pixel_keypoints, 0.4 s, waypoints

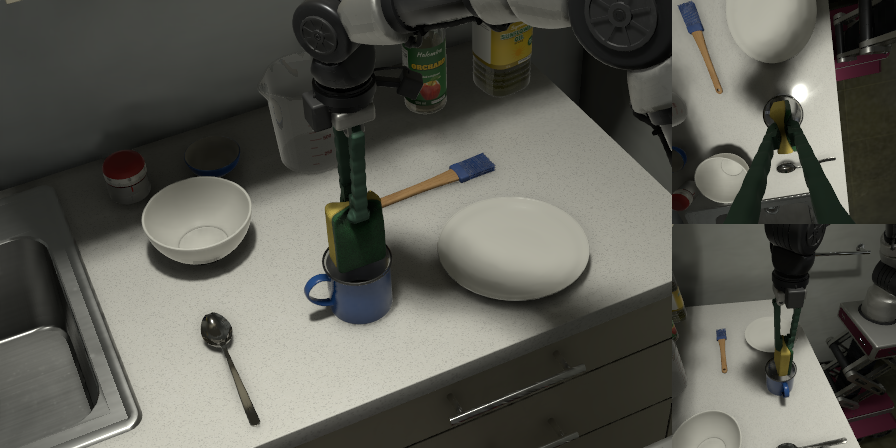R 22 -24 1339, 7 73 68, 40 60 -69, 7. Camera 1055, -8 -74 -67

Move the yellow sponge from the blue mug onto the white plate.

R508329490513443489519457492
